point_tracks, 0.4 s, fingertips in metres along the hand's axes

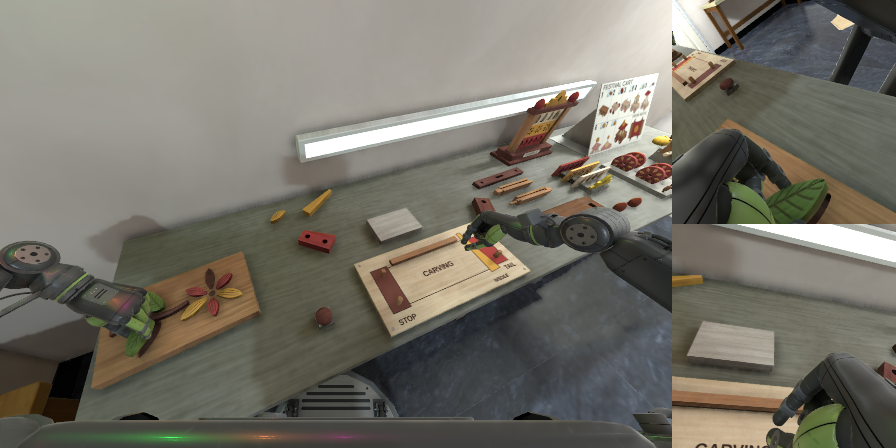R 336 50 571, -38 63 68, -4 -75 66, 0, tips 15 38 124, 16 56 126, 6 43 74, -10 40 66, -21 39 60. L -432 238 486, 2 80 60, -100 -2 6, 17, tips 15 -24 124, 16 -67 126, 7 -45 63, -10 -43 56, -22 -42 51. Base. Head 0 49. Camera 1328, 0 -66 -75
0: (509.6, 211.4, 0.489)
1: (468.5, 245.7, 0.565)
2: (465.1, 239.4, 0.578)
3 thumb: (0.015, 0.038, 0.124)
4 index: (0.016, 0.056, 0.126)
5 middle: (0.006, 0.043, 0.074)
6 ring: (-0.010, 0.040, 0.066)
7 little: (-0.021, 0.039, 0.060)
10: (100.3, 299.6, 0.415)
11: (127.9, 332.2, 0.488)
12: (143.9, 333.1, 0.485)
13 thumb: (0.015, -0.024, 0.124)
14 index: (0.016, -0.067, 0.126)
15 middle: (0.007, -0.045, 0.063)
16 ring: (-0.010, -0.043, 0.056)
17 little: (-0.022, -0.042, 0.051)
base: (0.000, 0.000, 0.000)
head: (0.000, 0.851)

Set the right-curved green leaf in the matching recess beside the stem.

0: (509.5, 211.3, 0.490)
1: (468.4, 245.7, 0.565)
2: (465.1, 239.4, 0.578)
3 thumb: (0.015, 0.038, 0.125)
5 middle: (0.007, 0.043, 0.075)
6 ring: (-0.010, 0.040, 0.067)
10: (101.4, 298.7, 0.415)
11: (132.2, 331.5, 0.488)
12: (141.5, 332.0, 0.487)
13 thumb: (0.017, -0.042, 0.120)
14 index: (0.018, -0.049, 0.120)
17 little: (-0.021, -0.041, 0.052)
head: (0.000, 0.849)
